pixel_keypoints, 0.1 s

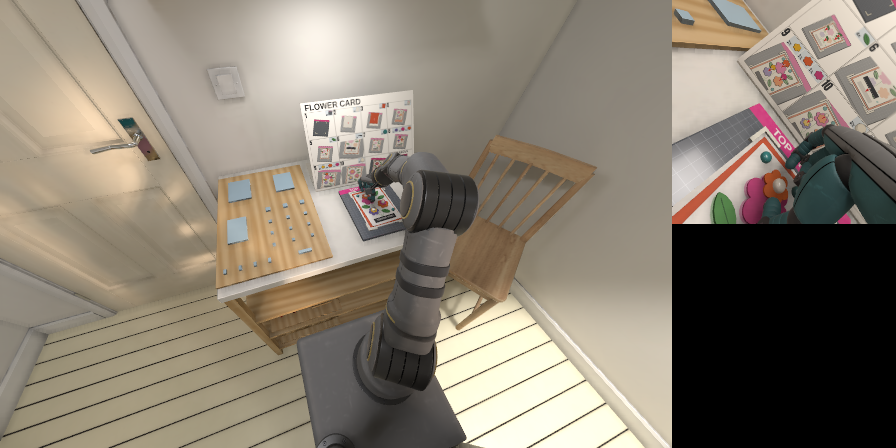R 108 -101 813, 1 64 77, -43 -69 58, 21, tips 14 16 91, 14 63 92, 6 36 62. Base. Head -18 50. Camera 578, 0 -64 -77

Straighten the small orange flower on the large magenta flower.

R532417503532464499525452506t500500500i500500500m500500500 B500500500 E501500
